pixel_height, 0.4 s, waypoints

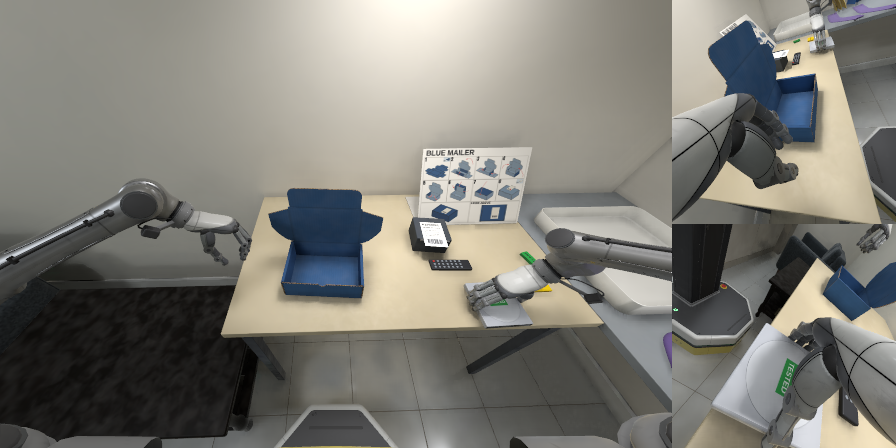R 482 644 301, 3 100 0, -100 3 -5, 104, tips 7 -22 128, 25 124 127, 7 125 128, -11 125 124. L -275 487 359, 12 96 -23, -89 0 -46, 29, tips 15 -28 134, 25 -73 135, 7 -73 135, -11 -74 132. Base. Head 0 45. Camera 666, 0 71 70, 100 0 0

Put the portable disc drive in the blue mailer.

R499302033500500500500t497535508i499479506m500487503r500495502 L232256179t500500500i500500500m500500500 B500500500
